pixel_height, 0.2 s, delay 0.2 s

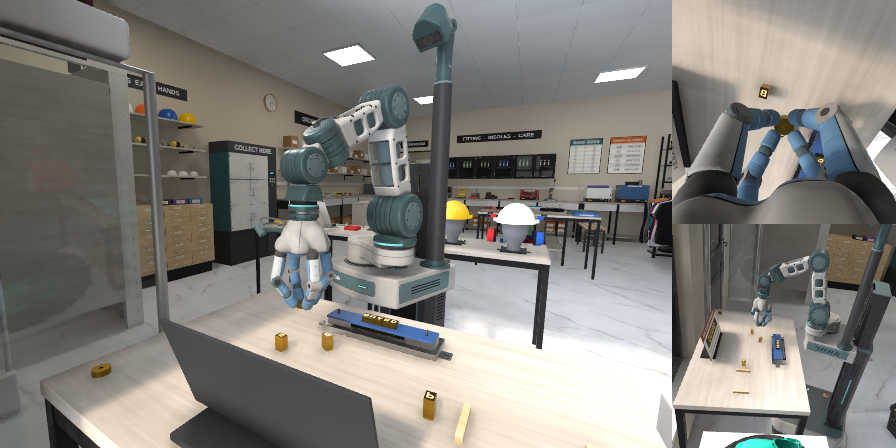R -64 226 613, -1 100 -1, 89 1 46, 22, tips 0 -21 157, 21 0 157, 0 21 157, -20 0 157. Base. Camera 324, 0 12 99, 100 -1 0

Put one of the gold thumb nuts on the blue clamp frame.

R363300097501471499485t500505498i491500496m500491496r509500496 B500500500
